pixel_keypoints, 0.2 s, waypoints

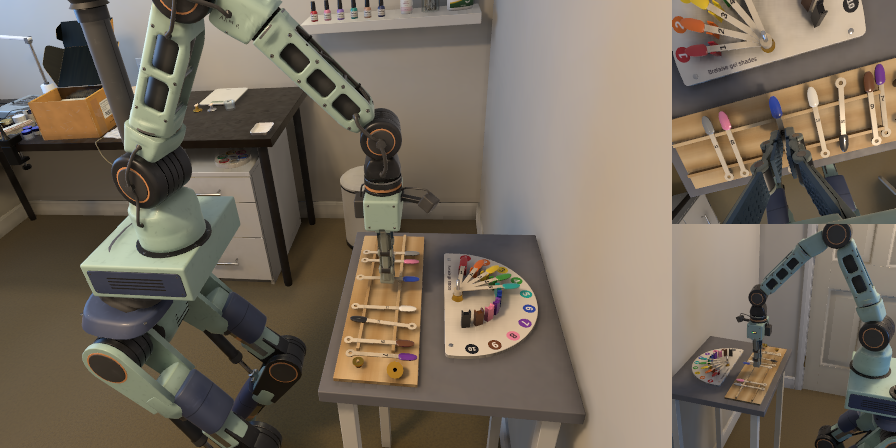R 98 90 936, 9 84 54, -17 55 -82, 7. Base. Camera 648, -10 -84 -54

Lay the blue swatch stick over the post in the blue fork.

R562473475565549474563559479 B500500500
